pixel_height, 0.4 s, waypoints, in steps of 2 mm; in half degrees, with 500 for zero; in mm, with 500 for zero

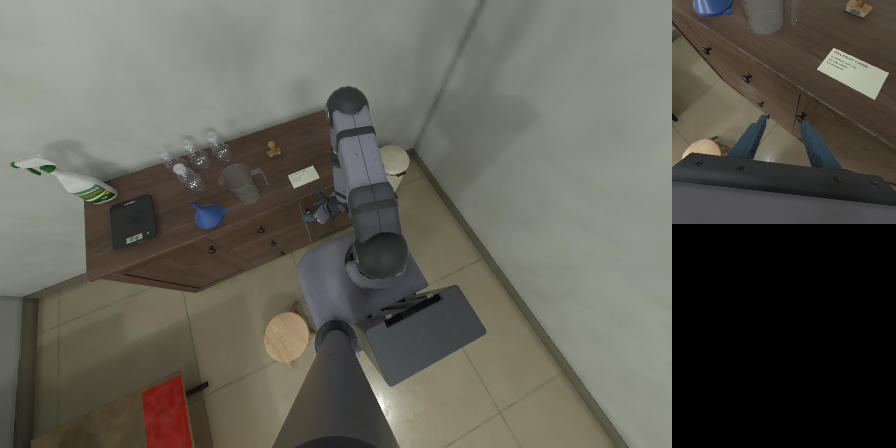R -109 871 402, -53 81 24, 56 12 82, 64. Camera 1659, 0 93 37, 100 0 0

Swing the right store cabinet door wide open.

R313212360478546525500
